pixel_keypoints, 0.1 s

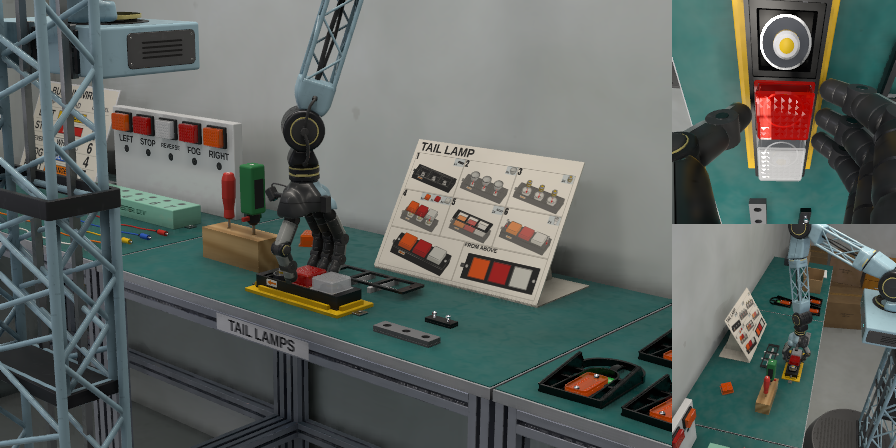R -56 85 2201, 3 97 24, 70 -19 69, 63, tips 0 -44 176, 30 42 178, 0 42 178, -30 42 178. Camera 669, 0 -97 -24

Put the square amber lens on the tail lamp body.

R470460503456554501487541504t500499500i500501500m500501500r500501499
